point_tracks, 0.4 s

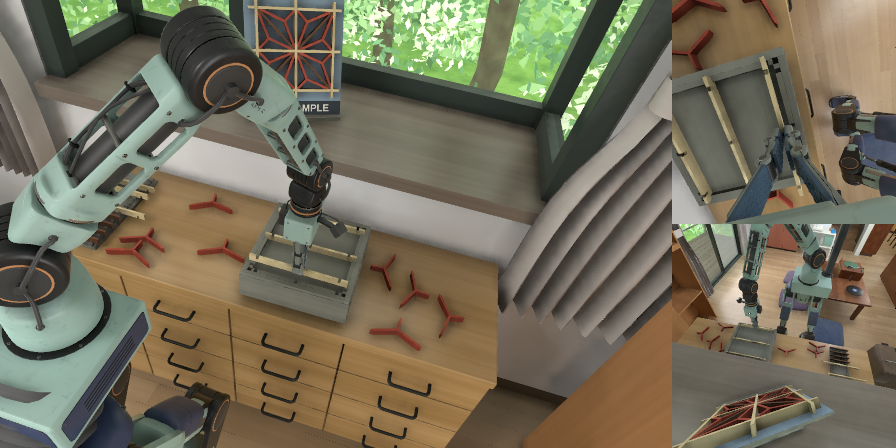R -85 94 1048, -13 70 70, -25 66 -71, 5. Base. Camera 934, 12 -71 -69
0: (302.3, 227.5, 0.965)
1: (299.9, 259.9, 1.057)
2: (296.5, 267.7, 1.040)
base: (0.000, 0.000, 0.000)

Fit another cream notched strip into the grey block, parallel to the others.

0: (303.0, 231.1, 0.972)
1: (299.6, 263.6, 1.063)
2: (297.0, 269.9, 1.048)
